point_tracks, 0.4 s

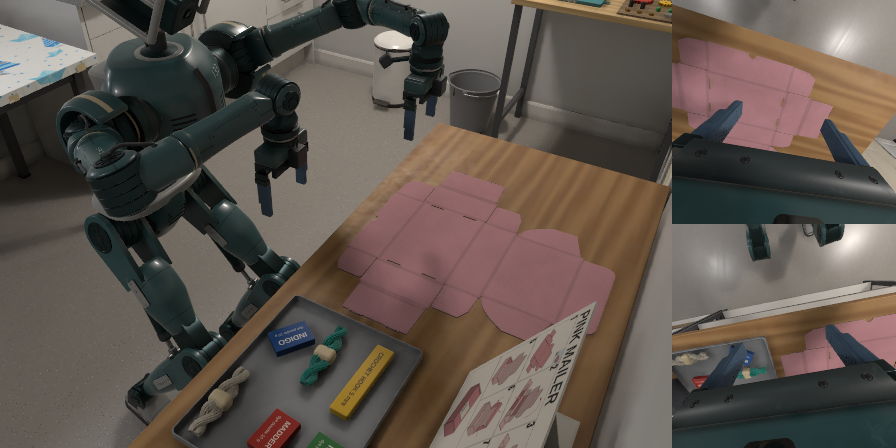R -99 -60 1172, 0 78 63, 49 -55 68, 110. L 184 -223 1329, 0 78 63, 49 -55 68, 110. Base. Camera 1682, 0 -78 -63
0: (280.1, 138.4, 1.097)
1: (264.6, 210.1, 1.128)
2: (301.4, 175.5, 1.216)
10: (424.1, 69.9, 1.253)
11: (430.4, 108.7, 1.373)
12: (407.0, 134.4, 1.285)
base: (0.000, 0.000, 0.000)

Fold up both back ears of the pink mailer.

0: (280.0, 138.3, 1.097)
1: (264.5, 210.0, 1.128)
2: (301.3, 175.4, 1.216)
10: (423.9, 69.6, 1.253)
11: (430.2, 108.5, 1.373)
12: (406.9, 134.2, 1.285)
base: (0.044, 0.062, -0.015)
